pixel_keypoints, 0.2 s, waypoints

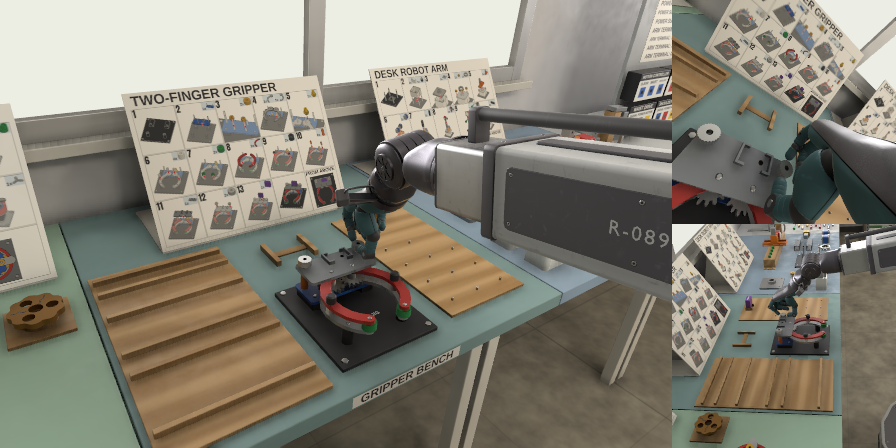R 38 42 856, -4 88 47, -33 -45 83, 11, tips 17 27 104, 17 69 105, 6 36 87, -8 31 78, -18 32 70. Base. Camera 510, 5 -88 -48

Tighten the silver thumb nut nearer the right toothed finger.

R527437501527538507517529496i500500500m500500500r499500499l500500500 B500500500
